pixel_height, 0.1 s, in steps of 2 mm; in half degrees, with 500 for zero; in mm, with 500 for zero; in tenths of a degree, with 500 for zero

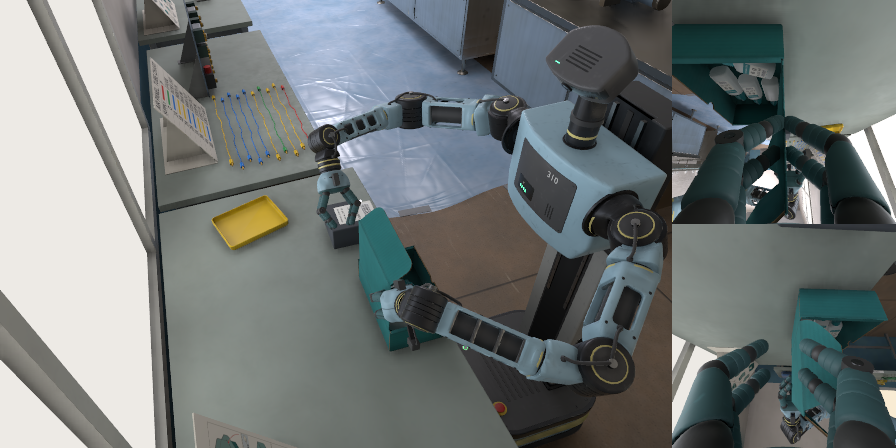R -39 865 930, 16 72 -68, 96 5 28, 31, tips 18 -24 131, 19 24 131, -19 24 131, -19 -23 131. L 64 866 669, -22 72 66, -96 -4 -28, 0, tips 18 6 129, 19 -6 130, -19 -10 128, -19 7 128. Base. Camera 1820, -4 68 73, 100 6 0

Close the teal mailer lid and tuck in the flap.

R342221477500501499499t500501499i500500500m500500500r500500500 L388299477500500500500t500479487i500533475m501519491r500478486 B500500500
